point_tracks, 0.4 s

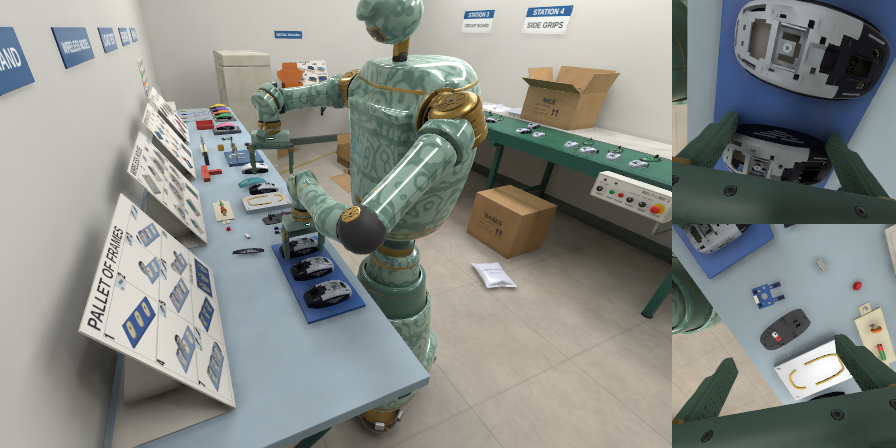R -200 -172 1044, -3 86 50, -99 5 -14, 103. L -93 79 962, -5 84 54, -90 20 -39, 93. Base. Camera 583, 2 -86 -51
0: (269.1, 130.8, 0.984)
1: (291.4, 168.3, 1.053)
2: (252.2, 169.3, 1.036)
10: (302.9, 214.8, 0.897)
11: (284.6, 254.4, 0.940)
12: (320.8, 245.5, 0.984)
base: (0.000, 0.000, 0.000)

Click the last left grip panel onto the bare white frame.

0: (268.7, 131.0, 0.984)
1: (291.0, 168.4, 1.053)
2: (251.8, 169.4, 1.036)
10: (302.8, 217.6, 0.902)
11: (286.3, 256.7, 0.946)
12: (319.3, 248.3, 0.987)
